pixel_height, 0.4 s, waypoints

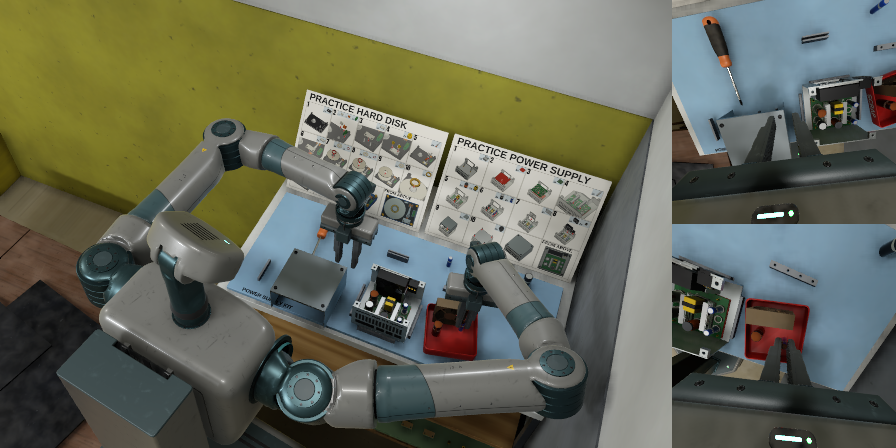R 364 1404 832, 0 100 0, 98 0 -18, 11. L 77 1354 977, 0 100 0, 92 0 -40, 32. Base. Camera 1496, 3 78 63, 100 -4 0

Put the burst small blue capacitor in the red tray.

R459329056501500500497 L346258142 B500500500
